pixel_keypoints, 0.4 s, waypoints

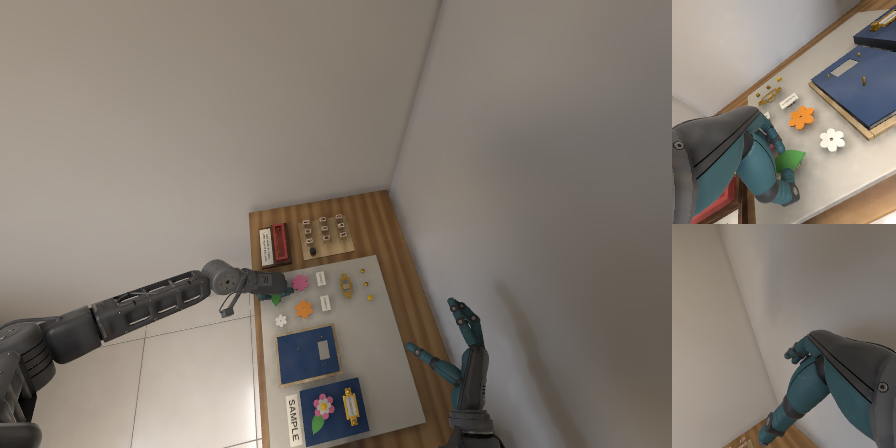R 185 195 531, -46 -50 73, 66 -75 -10, 96, tips 15 -12 123, 21 106 124, 4 106 125, -13 107 122. L -178 220 855, 0 50 87, -98 18 -11, 15, tips 17 -22 108, 18 -61 109, 6 -44 66, -10 -40 58. Base. Camera 900, 0 -50 -87

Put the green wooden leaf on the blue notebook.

R648738500 L437609431441627441448627436t500498498i501506497m500499499r499497499 B500500500
